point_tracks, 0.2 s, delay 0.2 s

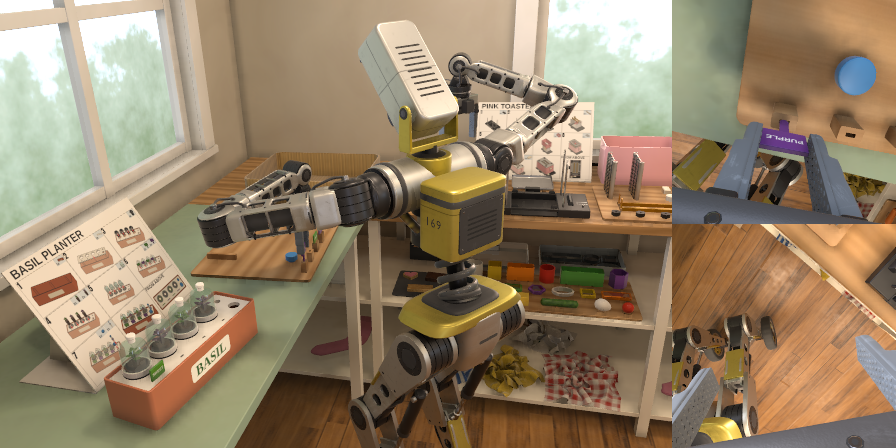R 361 -258 1762, 5 92 39, 81 -27 52, 110. L -90 61 1617, 5 92 39, 22 -39 89, 35. Base. Camera 1583, -6 -92 -39
0: (458.3, 95.0, 1.715)
1: (441.4, 140.0, 1.728)
2: (472.4, 131.7, 1.795)
10: (298.5, 204.2, 1.569)
11: (304.6, 241.1, 1.641)
12: (299.2, 249.8, 1.592)
base: (0.000, 0.000, 0.000)

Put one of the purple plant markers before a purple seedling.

10: (280.6, 194.9, 1.514)
11: (287.3, 234.5, 1.580)
12: (282.0, 241.4, 1.541)
